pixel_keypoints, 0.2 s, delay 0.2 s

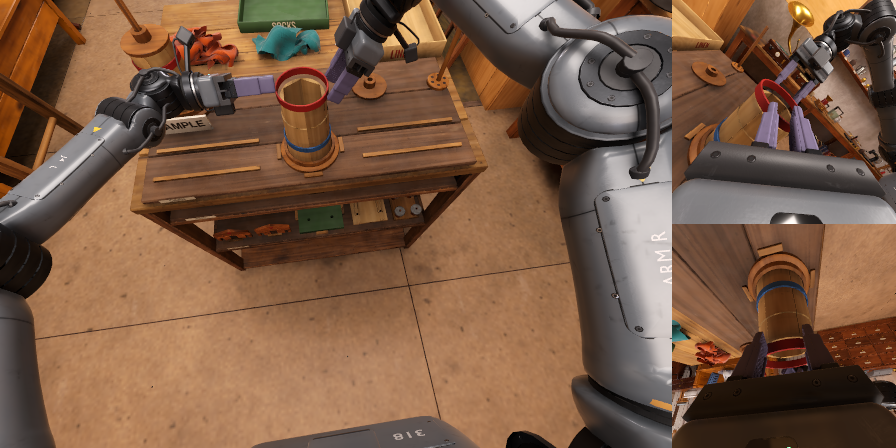R -4 -288 537, -52 38 77, 12 92 -38, 50. L -136 -282 519, 98 -17 12, 19 54 -82, 20. Base. Camera 1453, 0 -36 -93

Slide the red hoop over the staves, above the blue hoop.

R528236556493294542496326548 L380317548438309546437305544 B500500500
